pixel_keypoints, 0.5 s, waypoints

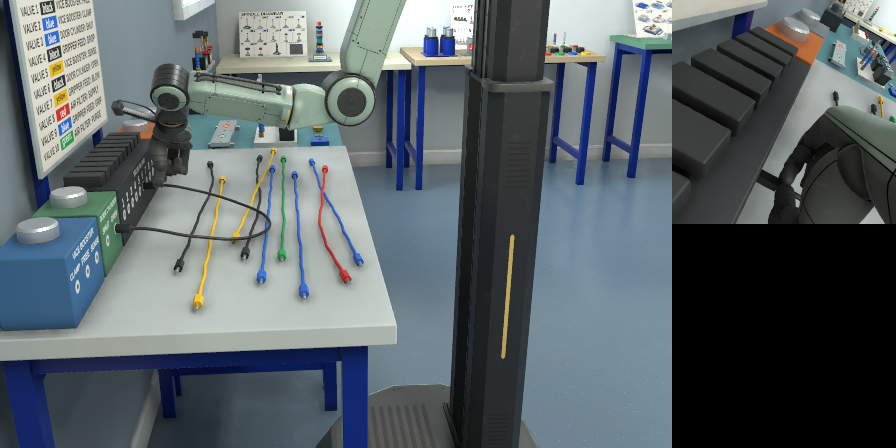R -377 -79 1541, -17 95 27, -5 -28 96, 0, tips 22 46 128, 24 66 133, 8 52 86, -13 49 76. Base. Camera 1357, -1 -94 -35

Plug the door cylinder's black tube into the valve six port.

R326364502319446502321443502t501504499i502492495m500500499r500500500 B500500501
